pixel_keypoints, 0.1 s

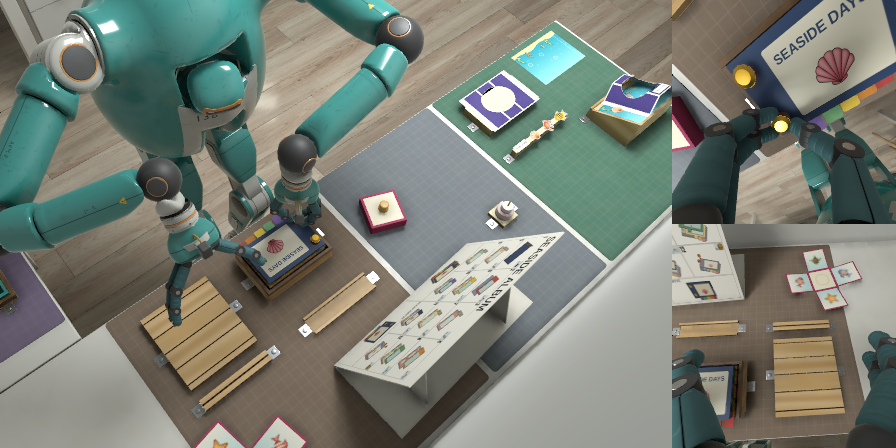R -208 122 1095, 34 83 44, -76 52 -38, 126, tips 0 -93 133, 12 92 135, -12 91 135. L -86 -14 1315, -6 49 87, -100 2 -8, 10, tips 0 14 144, 12 -15 146, -12 -13 145. Base. Camera 2016, 6 -49 -87

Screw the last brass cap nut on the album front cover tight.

R355518500i500500500m500500500 L460444500456486502464492498t500489495i500513495m500510496
